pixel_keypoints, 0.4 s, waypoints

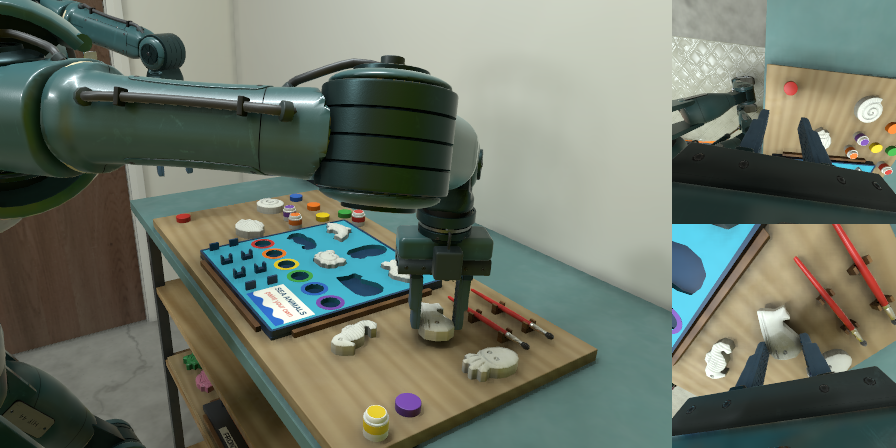R 130 121 718, -1 93 37, 100 2 -1, 44. L -303 -106 1045, -1 93 38, 91 -15 38, 41. Base. Camera 431, 1 -93 -38

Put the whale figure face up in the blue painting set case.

R576440535551570525590565542 L332319500 B500500500
